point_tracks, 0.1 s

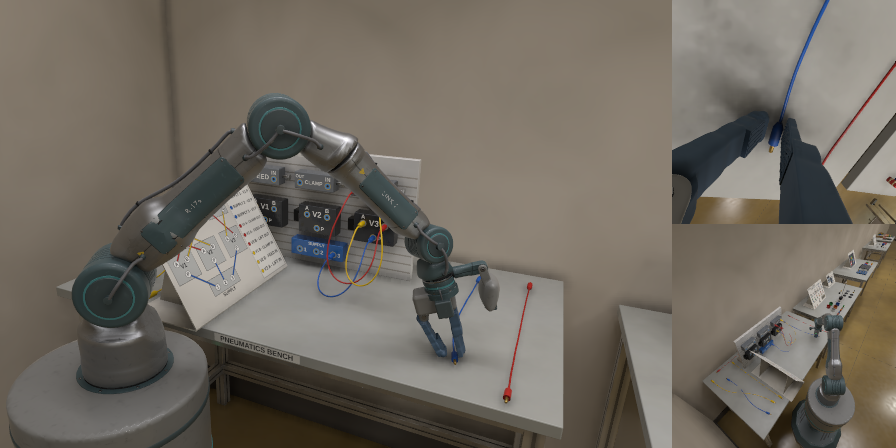R 256 266 1057, 29 92 25, 94 -23 -24, 20. Base. Camera 593, 3 -95 -31
0: (442.4, 298.1, 1.027)
1: (446.1, 349.7, 1.062)
2: (465.2, 346.5, 1.052)
base: (0.000, 0.000, 0.000)

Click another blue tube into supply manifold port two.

0: (443.5, 300.8, 1.028)
1: (447.3, 352.3, 1.063)
2: (466.4, 349.1, 1.053)
